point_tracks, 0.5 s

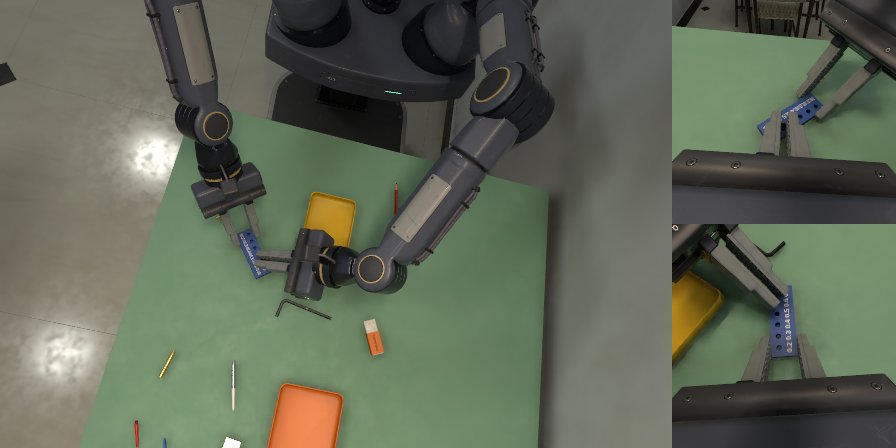R -165 18 855, 17 79 60, -88 39 -27, 29. L -128 63 834, -88 -5 47, 22 -92 32, 7. Camera 1655, 16 -30 -94
0: (223.6, 176.7, 0.784)
1: (256.4, 227.3, 0.862)
2: (231.2, 238.1, 0.849)
10: (321.6, 264.6, 0.778)
11: (264.5, 251.6, 0.838)
12: (260.4, 265.9, 0.830)

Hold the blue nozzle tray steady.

0: (223.6, 176.8, 0.784)
1: (255.0, 228.0, 0.862)
2: (232.5, 237.6, 0.850)
10: (320.8, 264.6, 0.779)
11: (263.7, 252.1, 0.839)
12: (260.0, 265.3, 0.831)
